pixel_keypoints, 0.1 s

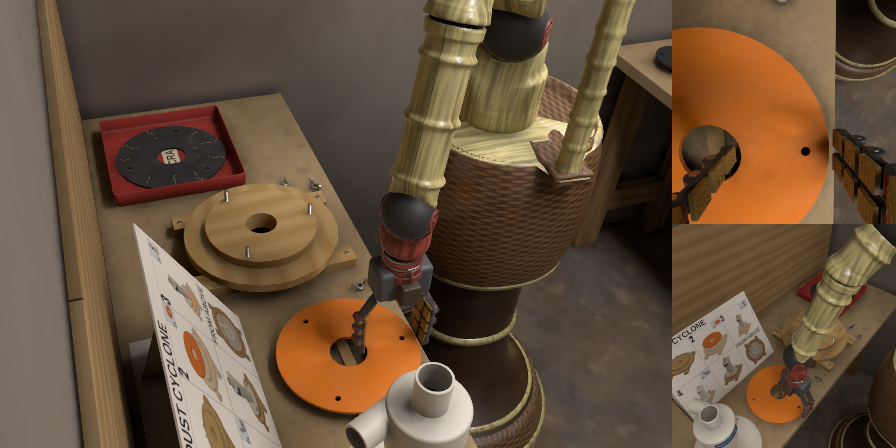R 93 194 1252, -5 76 65, 94 -18 28, 99. Camera 992, 5 -76 -65

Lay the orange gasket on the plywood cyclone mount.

R560594500532675504575660496
